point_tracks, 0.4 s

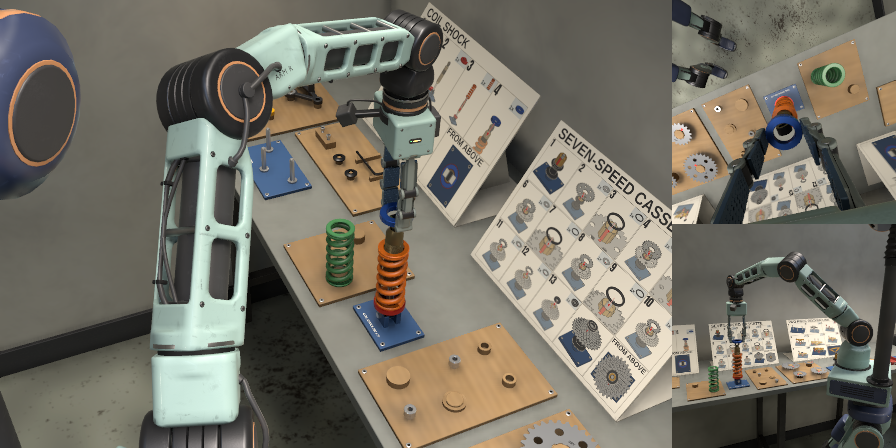R 93 -27 1291, -1 77 64, -29 -61 73, 50. Base. Camera 1053, 1 -77 -64
0: (400.9, 140.4, 1.214)
1: (403.9, 219.6, 1.265)
2: (388.2, 192.0, 1.317)
base: (0.000, 0.000, 0.000)

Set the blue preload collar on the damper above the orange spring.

0: (399.7, 157.2, 1.232)
1: (401.4, 232.3, 1.287)
2: (388.4, 209.0, 1.331)
